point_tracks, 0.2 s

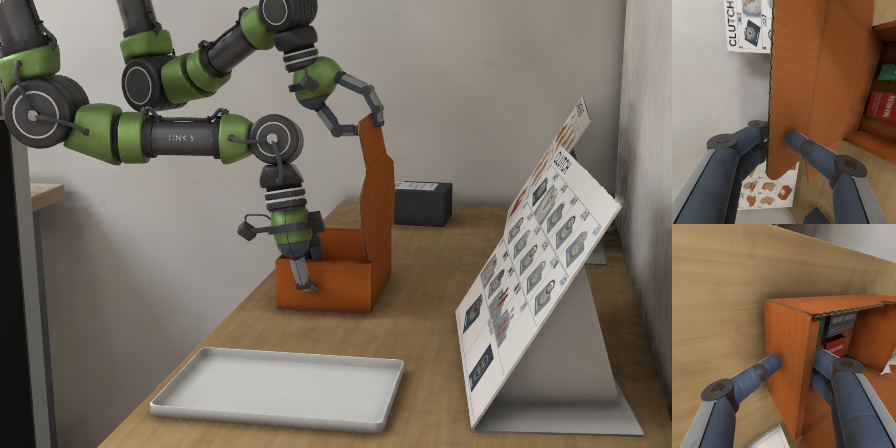R -38 87 1529, 23 72 65, 5 -68 74, 6, tips 0 -11 144, 12 13 146, -12 12 146. L 60 -165 1617, 79 61 -3, -57 76 31, 1, tips 0 10 143, 12 -9 145, -12 -8 146. Base. Camera 1367, -1 -97 -23
0: (290.6, 223.1, 1.451)
1: (310.3, 284.9, 1.519)
2: (311.4, 272.9, 1.538)
3: (0.000, -0.011, 0.144)
4: (0.012, 0.013, 0.146)
5: (-0.012, 0.012, 0.146)
10: (313.3, 79.2, 1.621)
11: (367.4, 128.1, 1.620)
12: (374.9, 117.8, 1.614)
13: (0.000, 0.010, 0.143)
14: (0.012, -0.009, 0.145)
15: (-0.012, -0.008, 0.146)
base: (0.000, 0.000, 0.000)

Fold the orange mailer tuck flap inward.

0: (290.6, 223.2, 1.450)
1: (310.4, 283.5, 1.521)
2: (311.2, 274.2, 1.536)
3: (0.000, 0.004, 0.137)
4: (0.012, -0.002, 0.140)
5: (-0.012, -0.001, 0.140)
10: (310.4, 79.8, 1.623)
11: (365.2, 127.6, 1.622)
12: (372.1, 117.9, 1.615)
13: (0.000, -0.002, 0.138)
14: (0.012, 0.003, 0.140)
15: (-0.012, 0.005, 0.140)
